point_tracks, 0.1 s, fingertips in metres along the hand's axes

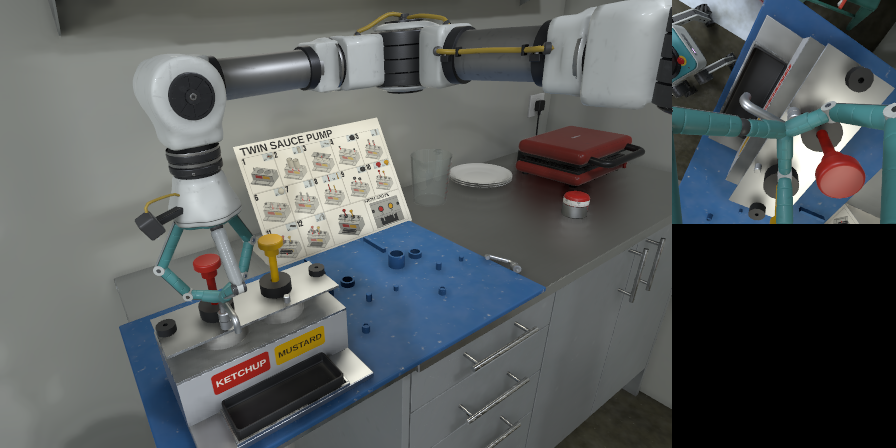R -148 122 588, 6 90 43, -56 -33 76, 0, tips 0 -3 165, 5 3 165, -4 3 166. Base. Camera 525, -6 -90 -43
0: (209.7, 234.0, 0.536)
1: (228.5, 316.3, 0.580)
2: (223.1, 309.1, 0.595)
3 thumb: (0.000, -0.003, 0.165)
4 index: (0.005, 0.003, 0.165)
5 middle: (-0.004, 0.003, 0.166)
base: (0.000, 0.000, 0.000)

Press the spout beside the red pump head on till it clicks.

0: (210.5, 237.1, 0.540)
1: (232.6, 323.0, 0.575)
2: (221.0, 307.4, 0.608)
3 thumb: (0.000, 0.015, 0.153)
4 index: (-0.017, -0.010, 0.150)
5 middle: (0.018, -0.011, 0.150)
